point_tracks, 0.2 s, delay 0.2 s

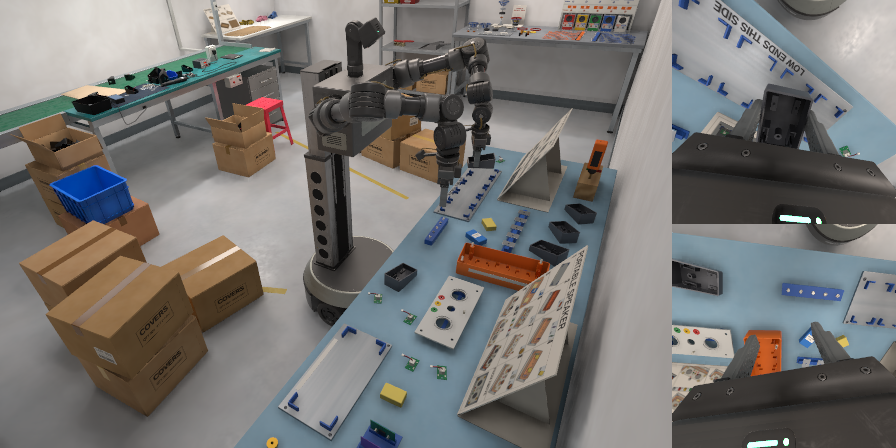R 348 -90 1355, 6 82 57, 24 -57 79, 73. L 585 -266 1755, 6 82 57, 19 -57 80, 57. Base. Camera 931, -6 -82 -57
0: (446.0, 161.8, 1.287)
1: (441.9, 202.8, 1.319)
2: (443.1, 188.0, 1.392)
10: (478.5, 132.6, 1.686)
11: (473.9, 155.5, 1.785)
12: (475.3, 163.8, 1.724)
base: (0.000, 0.000, 0.000)

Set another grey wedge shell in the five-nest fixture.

0: (427.9, 186.2, 1.255)
1: (431.0, 227.3, 1.287)
2: (419.9, 211.3, 1.362)
10: (471.5, 144.2, 1.655)
11: (470.2, 167.9, 1.745)
12: (465.2, 174.7, 1.701)
